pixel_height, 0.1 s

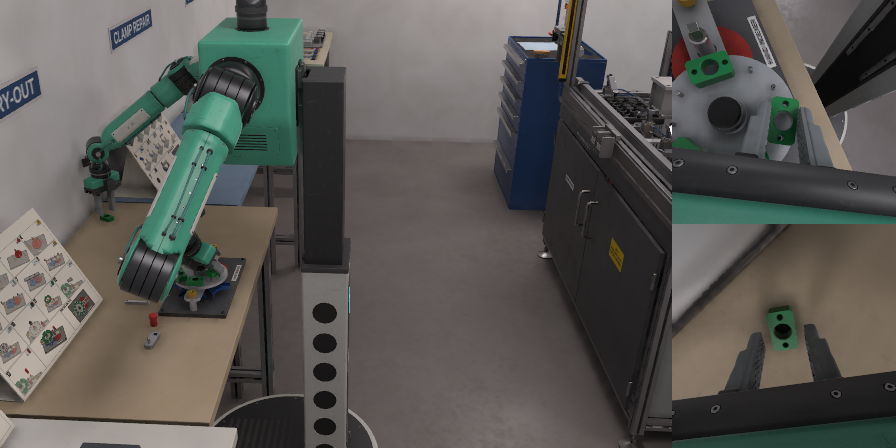R -751 972 2144, 0 100 0, 54 0 84, 38. L -311 906 1639, 36 76 54, 83 0 -56, 25. Base. Camera 1009, 0 43 90, 100 -1 0

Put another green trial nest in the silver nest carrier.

R105211027 L214268098500499500475 B500500500
